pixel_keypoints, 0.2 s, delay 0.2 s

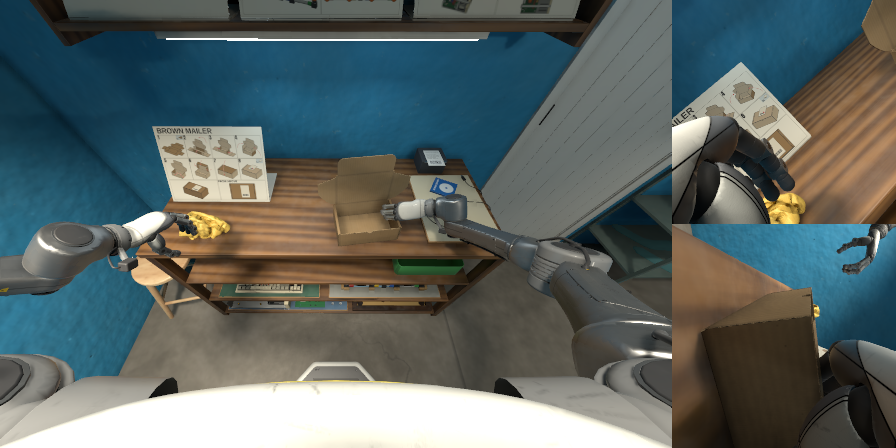R 215 -43 892, -36 -9 93, -93 13 -35, 26, tips 15 29 134, 25 70 135, 7 73 135, -11 71 131. L -420 49 618, 5 47 88, -26 86 -44, 49, tips 13 -18 134, 25 -83 135, 6 -84 135, -12 -84 131. Base. Head 0 52. Camera 1542, 0 -61 -79

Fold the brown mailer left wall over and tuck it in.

R573485504557482501549484506t501506500i500492500m500492500r500492500 L314494500t500500500i500500500m500501500r500500500
